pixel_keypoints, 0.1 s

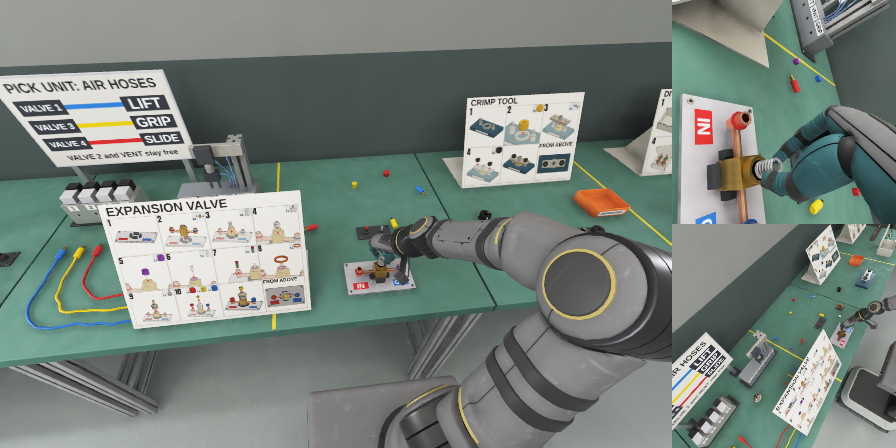R 117 87 741, 15 56 81, -74 -49 47, 4, tips 13 28 105, 13 52 106, 5 37 56. Base. Camera 680, 0 -69 -72

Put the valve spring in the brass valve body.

R543517511547557512542551507t500506498i501494498m500500501 B500500500
